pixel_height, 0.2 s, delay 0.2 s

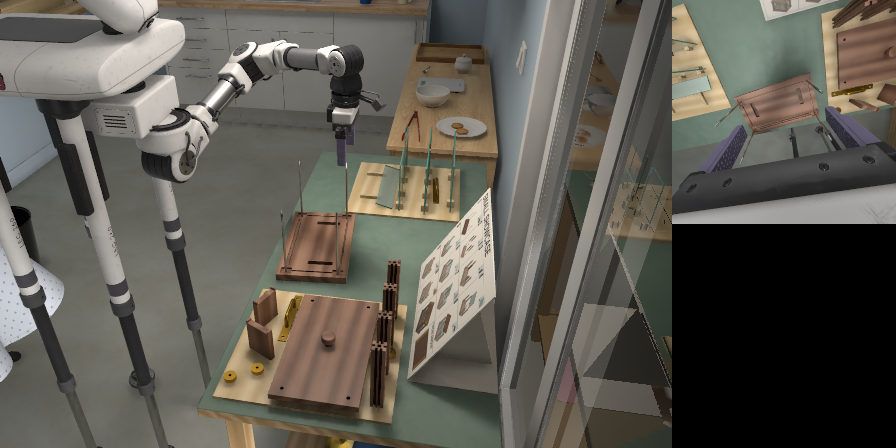R 17 620 1286, 0 100 0, -19 0 -98, 110. Base. Camera 965, -1 55 84, 100 1 0

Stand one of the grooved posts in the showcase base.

R345149346 B508487507
